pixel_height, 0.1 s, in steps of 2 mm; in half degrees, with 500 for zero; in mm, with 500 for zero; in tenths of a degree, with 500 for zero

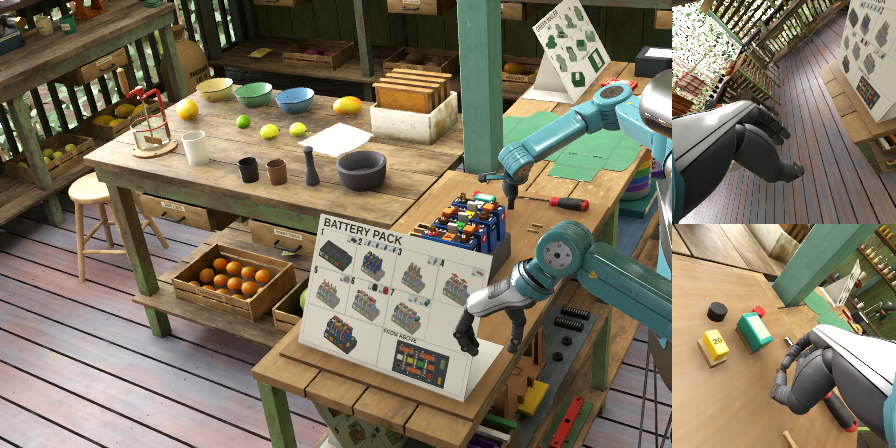R 336 1131 1888, -1 100 1, 19 0 98, 2, tips 18 34 106, 19 57 108, 7 44 63. L 144 841 985, 0 100 0, 98 0 -21, 43, tips 15 -18 125, 21 -76 126, 5 -76 126. Base. Camera 2036, -6 51 86, 99 12 0

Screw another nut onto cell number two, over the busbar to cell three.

R511197475500485500498t501504498i501494497m500500500 L492344598500500500499t500500500i500500500 B500500500
